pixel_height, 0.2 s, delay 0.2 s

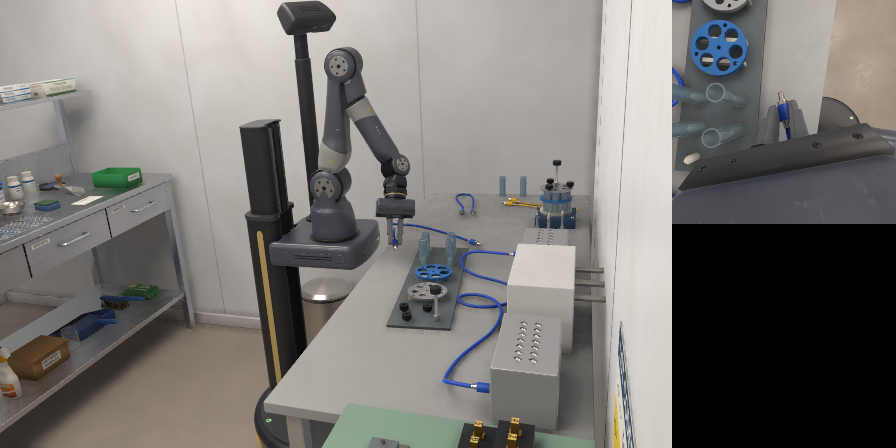R 119 618 1678, -10 85 -52, -99 -14 -4, 16. Base. Camera 692, -3 31 95, 100 9 0

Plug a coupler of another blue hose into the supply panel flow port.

R397243099496500482484 B500500500
